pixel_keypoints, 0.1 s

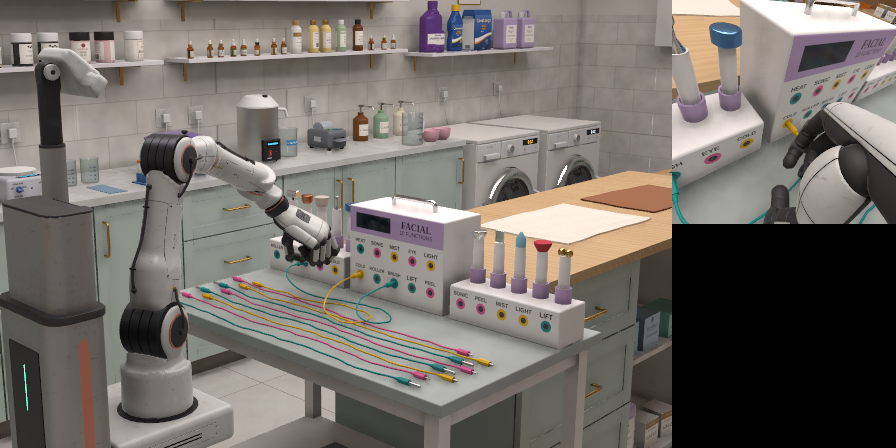R -68 107 2510, -1 83 56, 99 10 -13, 13, tips 24 42 155, 25 91 156, 9 61 105, -14 58 93, -31 56 84. Base. Camera 746, 0 -98 -22

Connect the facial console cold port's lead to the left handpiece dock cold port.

R468503504460558503471559505t500500500i500500500m500500500r500500500l501500499 B500500500
